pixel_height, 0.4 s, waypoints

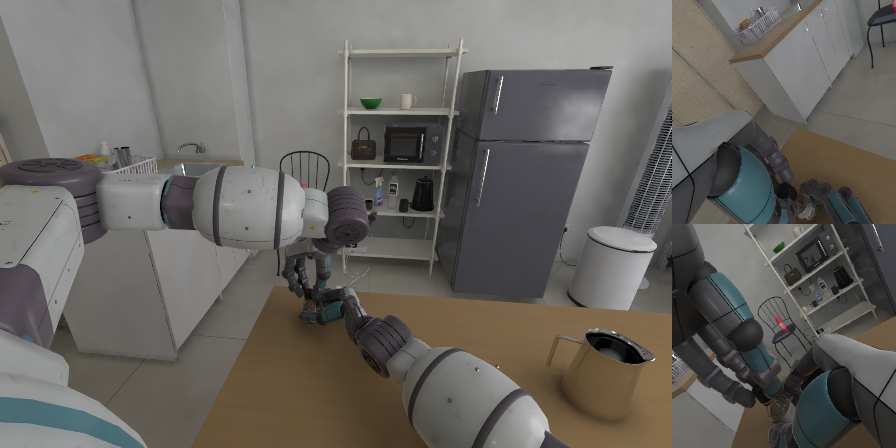R -61 499 634, -85 39 34, 37 0 93, 24, tips 22 36 153, 30 80 155, 6 81 154. L -63 443 637, 0 100 0, 80 0 -60, 18, tips 21 -37 153, 30 -77 155, 6 -74 155. Camera 531, 0 40 92, 100 0 0

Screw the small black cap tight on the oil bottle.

R310309029500500500485t503530490i499480493m500488496 L308289087500502500494t501495499i499503499m500503499
